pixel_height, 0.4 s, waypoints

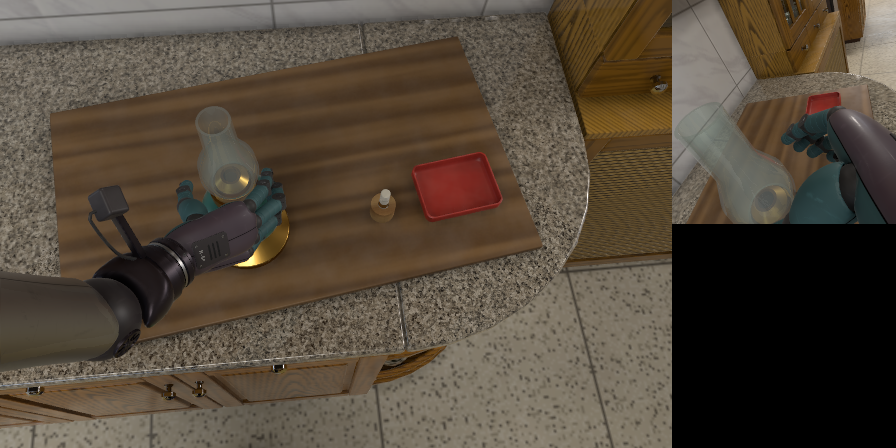R -123 641 321, -11 56 82, 99 0 13, 84, tips 15 -2 125, 21 97 126, 4 98 125, -12 99 122, -28 97 106. Camera 893, 2 92 39, 100 -2 0

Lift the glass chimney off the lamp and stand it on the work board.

R227166234500500500503t500498500i500500500m500500500r500500500l500501500
